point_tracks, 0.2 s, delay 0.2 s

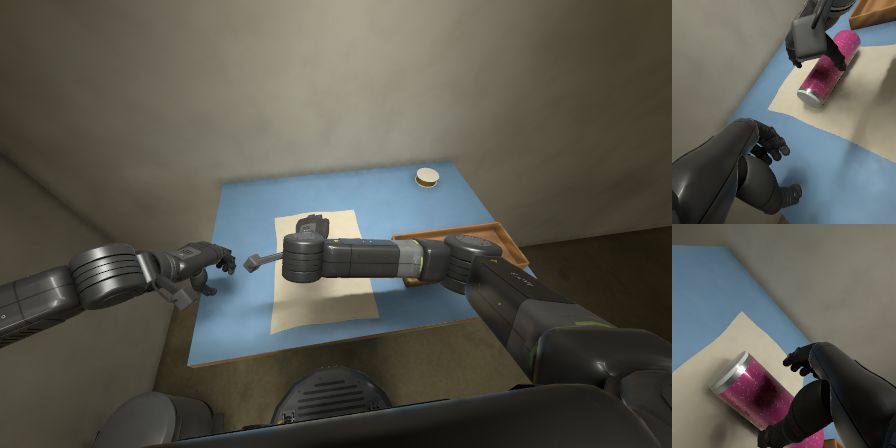R -56 56 633, 15 45 88, -16 -86 48, 90, tips 15 -5 124, 21 99 125, 4 100 126, -13 99 121, -28 99 105. L -258 124 548, 0 63 78, -39 72 -58, 40, tips 15 -19 125, 21 -74 125, 4 -75 125, -12 -75 122, -28 -77 109. Base. Head -7 50. Camera 614, 0 -63 -78
0: (300.2, 223.9, 0.528)
1: (315.8, 265.0, 0.607)
2: (310.8, 226.4, 0.659)
3: (0.015, -0.005, 0.124)
4: (0.021, 0.099, 0.125)
5: (0.004, 0.100, 0.126)
6: (-0.013, 0.099, 0.121)
7: (-0.028, 0.099, 0.105)
10: (195.7, 249.1, 0.455)
11: (210.2, 290.2, 0.531)
12: (228.0, 267.5, 0.566)
13: (0.015, -0.019, 0.125)
14: (0.021, -0.074, 0.125)
15: (0.004, -0.075, 0.125)
16: (-0.012, -0.075, 0.122)
17: (-0.028, -0.077, 0.109)
base: (0.000, 0.000, 0.000)
head: (-0.119, 0.881)

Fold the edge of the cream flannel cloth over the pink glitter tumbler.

0: (300.1, 223.3, 0.525)
1: (315.9, 264.8, 0.604)
2: (310.9, 226.1, 0.656)
7: (-0.028, 0.100, 0.105)
10: (195.8, 249.0, 0.455)
11: (210.3, 290.3, 0.531)
12: (228.2, 267.4, 0.566)
15: (0.004, -0.074, 0.125)
17: (-0.027, -0.077, 0.109)
head: (-0.120, 0.880)
